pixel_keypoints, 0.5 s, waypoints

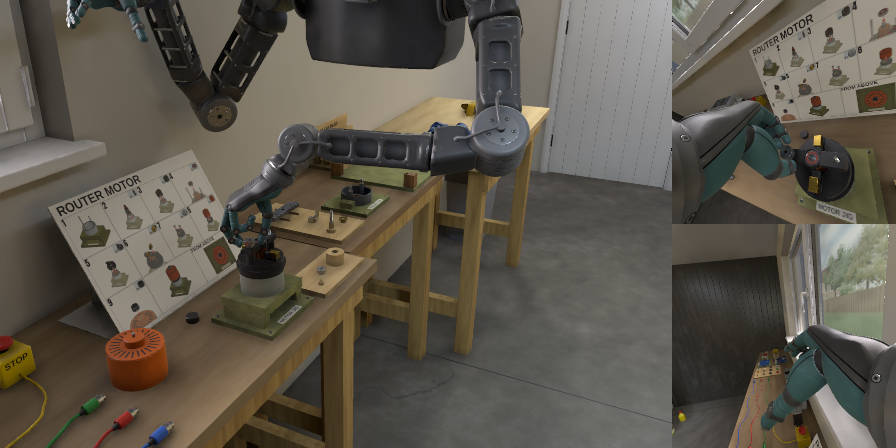R -404 -358 1133, 23 87 -44, -74 -14 -65, 96, tips 15 -12 123, 21 106 124, 4 106 125, -13 107 122. L -169 28 1239, 0 91 40, 99 -5 10, 26, tips 15 -26 124, 23 -68 125, 7 -67 125, -10 -41 66. Base. Camera 1548, -1 -92 -40

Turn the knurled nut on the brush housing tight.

R272139500t500500500 L410434500418514513408527485t500500500i500500500m500500500r500500500
